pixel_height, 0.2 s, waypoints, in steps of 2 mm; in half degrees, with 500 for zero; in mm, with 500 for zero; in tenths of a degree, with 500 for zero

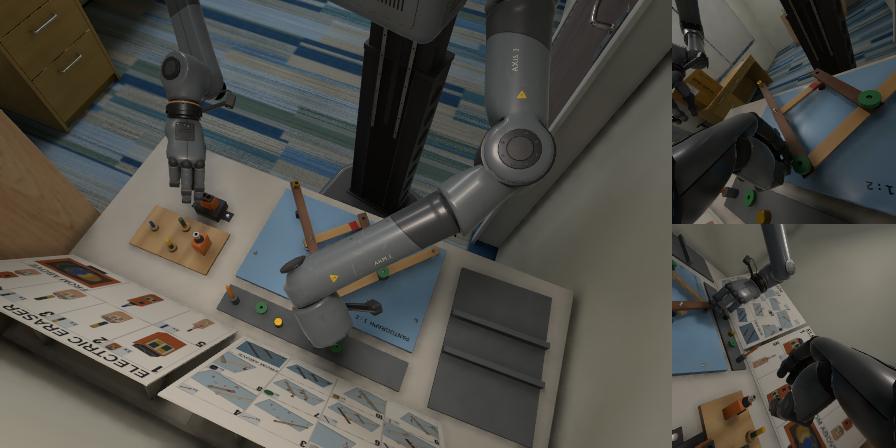R -267 709 453, -18 88 -44, 24 -39 -89, 30, tips 17 23 123, 26 70 124, 6 70 124, -13 40 67. L -21 815 279, -2 100 0, 29 1 -96, 0, tips 18 -46 119, 24 -56 123, 6 -55 121, -14 -43 56. Base. Camera 1696, 2 88 47, 100 -3 0

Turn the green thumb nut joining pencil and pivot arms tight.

R195189495499500500501t500500500i500500500m500500500r500500499 L324292439500511497517t500519506i500494502m500493504r500502510 B499500503
